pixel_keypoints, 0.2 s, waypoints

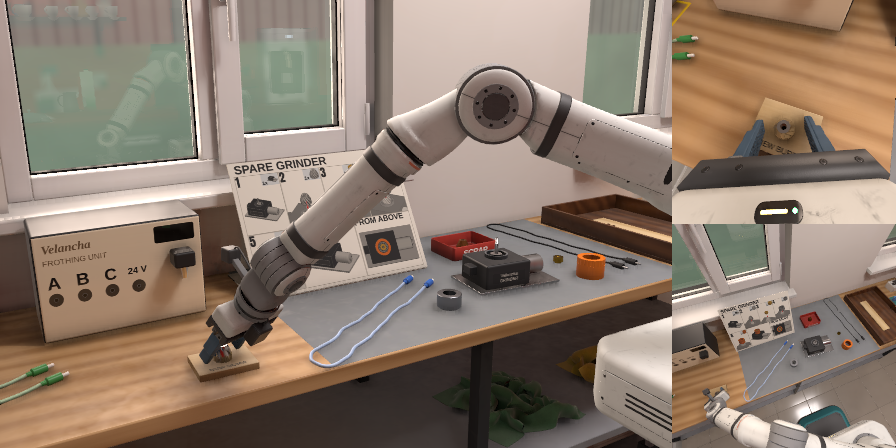R -187 204 1112, -48 64 60, 63 -22 74, 57. Base. Camera 525, -2 -96 -27

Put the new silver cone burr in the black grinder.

R416623500378691513396679488 B500500500
